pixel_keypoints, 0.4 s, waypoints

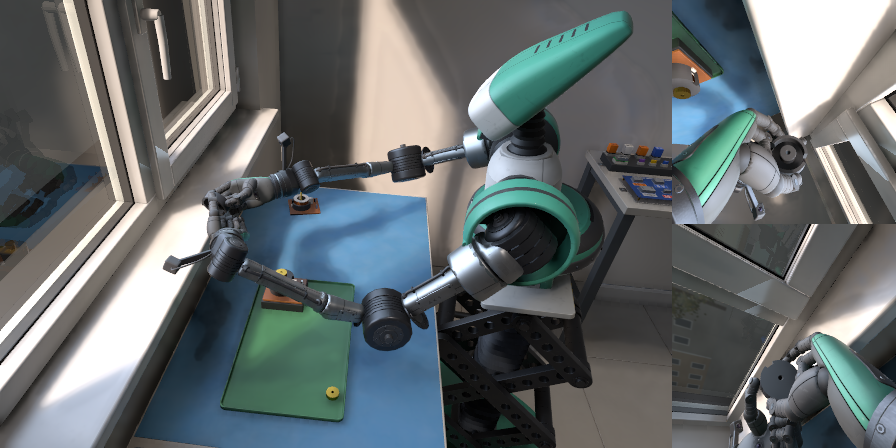R -258 -49 1048, -48 43 -77, -86 -5 50, 35, tips 15 12 124, 15 80 125, 6 44 64, -10 41 57, -22 41 52. L -260 -38 1035, -27 -82 50, 1 -53 -85, 37, tips 15 -12 124, 15 -84 125, 6 -45 63, -10 -42 56, -22 -42 51. Base. Camera 835, 4 -81 -58

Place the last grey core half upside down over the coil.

R428424540404460556392458550t501514498i501484498m500501498r500501499l500501499 L398570464388486477393517481t500508500i500493500m500502508r500501506l500502505 B500500500
